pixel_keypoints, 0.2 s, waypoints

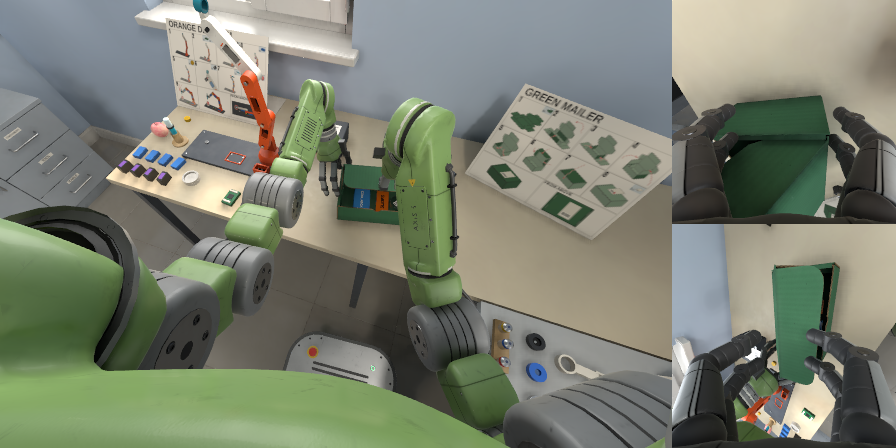R 131 -136 615, 6 -4 100, -9 99 5, 49, tips 18 -33 147, 18 33 147, -18 33 147, -18 -32 146. L 8 -145 829, 22 65 72, 32 -75 58, 110, tips 18 63 147, 18 -63 147, -18 -65 146, -18 62 147. Base. Camera 727, 0 -49 -87

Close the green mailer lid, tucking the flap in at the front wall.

R563401531555393526552441525t500500500i500500500m500500500r500500500 L493388509508414512495457511t500500500i500500500m500527503r500498500 B500500500
